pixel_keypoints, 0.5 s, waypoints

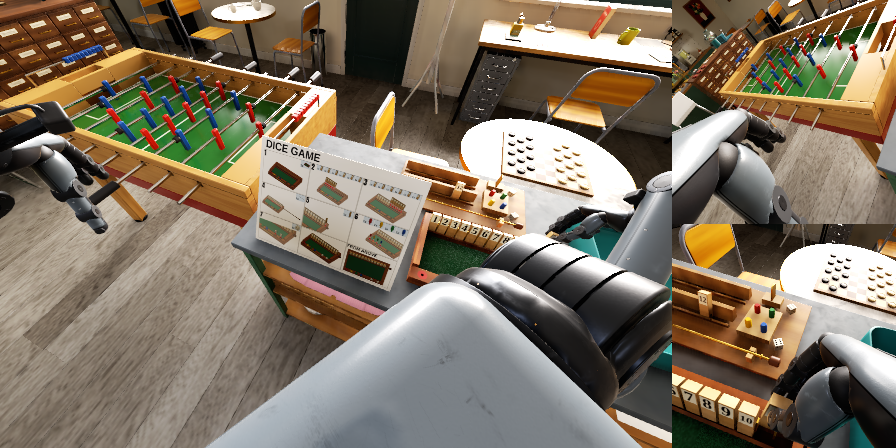R 556 29 609, -49 57 66, 39 -53 75, 9, tips 16 32 123, 24 57 125, 6 58 124, -14 43 56. L -363 -39 362, 0 59 81, 56 67 -49, 96, tips 17 13 122, 29 -106 123, 6 -107 125, -18 -107 121. Base. Head -34 54. Camera 624, 0 -59 -81

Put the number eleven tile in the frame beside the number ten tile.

R775477513716523514715516504t502518494i499489496m500494497r500500500 L170349498 B500500500
